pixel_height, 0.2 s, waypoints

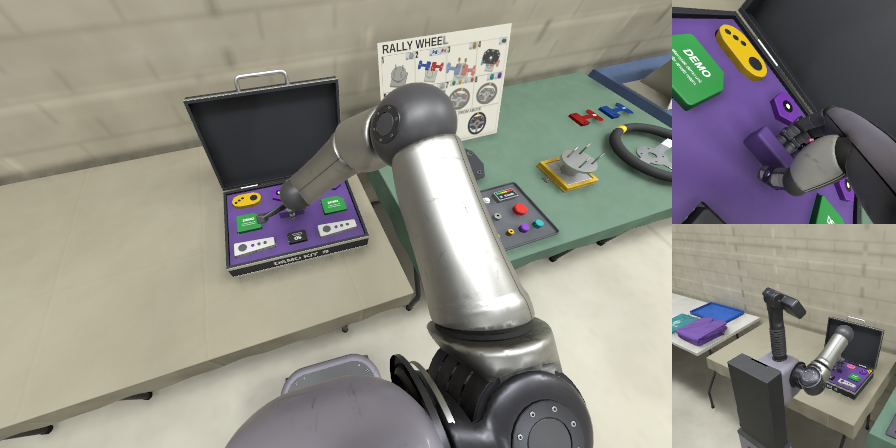R -127 583 420, -2 100 -1, -33 0 94, 25, tips 13 21 104, 17 58 105, 3 58 105, -10 59 102. Base. Head -14 57. Camera 663, 0 84 54, 100 0 0

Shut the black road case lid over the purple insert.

R290209081500500500501t500499500i500500500m500501500r500501500 B500500500
